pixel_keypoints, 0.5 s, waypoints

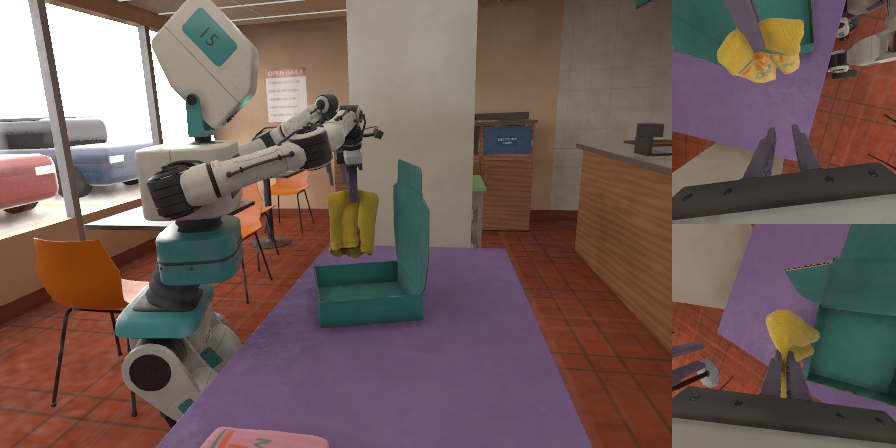R 53 -83 1430, 6 85 52, 11 51 -85, 8. L 5 -148 1584, 14 96 24, -98 16 -9, 30. Base. Camera 529, -4 -97 -23

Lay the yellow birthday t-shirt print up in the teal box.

R514426521515473522517478528 L496382500 B500500500
